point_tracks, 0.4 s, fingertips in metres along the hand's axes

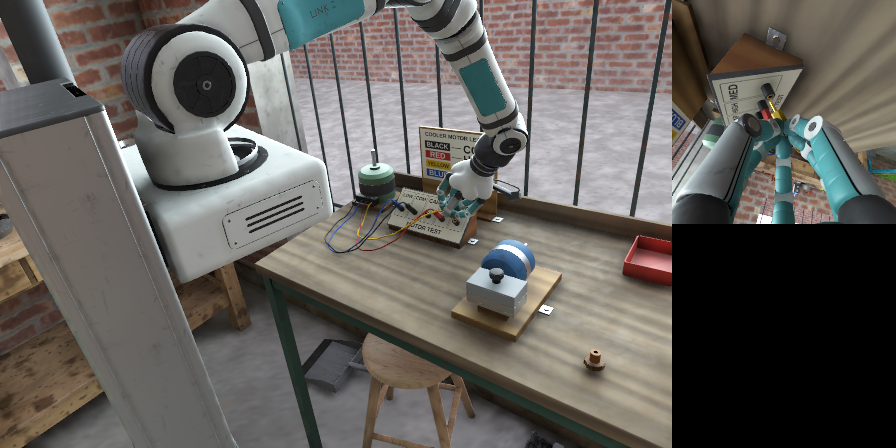R 275 -36 1130, -26 58 78, -94 5 -35, 9, tips 0 -12 146, 10 -3 146, 8 10 147, -8 9 147, -11 -4 146. Base. Camera 663, -15 -87 -48
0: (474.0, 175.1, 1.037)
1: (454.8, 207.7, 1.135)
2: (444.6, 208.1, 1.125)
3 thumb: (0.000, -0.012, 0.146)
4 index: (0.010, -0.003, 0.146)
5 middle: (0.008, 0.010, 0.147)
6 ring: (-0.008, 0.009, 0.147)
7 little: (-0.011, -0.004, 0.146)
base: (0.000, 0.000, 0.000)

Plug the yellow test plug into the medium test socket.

0: (474.0, 175.1, 1.037)
1: (454.5, 207.6, 1.135)
2: (444.9, 208.0, 1.125)
3 thumb: (0.000, -0.011, 0.147)
4 index: (0.011, -0.003, 0.146)
5 middle: (0.006, 0.009, 0.147)
6 ring: (-0.007, 0.010, 0.147)
7 little: (-0.011, -0.004, 0.147)
